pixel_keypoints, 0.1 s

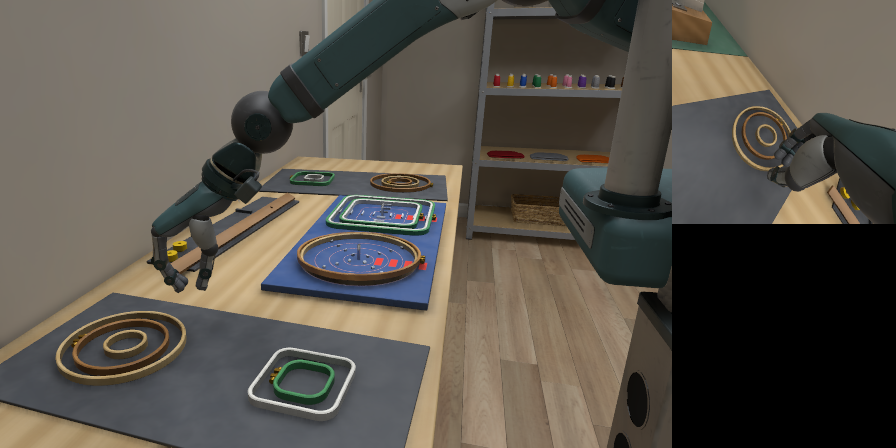R -198 77 687, 3 94 34, -100 3 2, 14, tips 16 33 125, 21 61 125, 4 61 125. Base. Camera 400, 0 -94 -34

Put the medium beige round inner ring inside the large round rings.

R342456501366582501344582501t500500500i500500500m500500500 B479500502
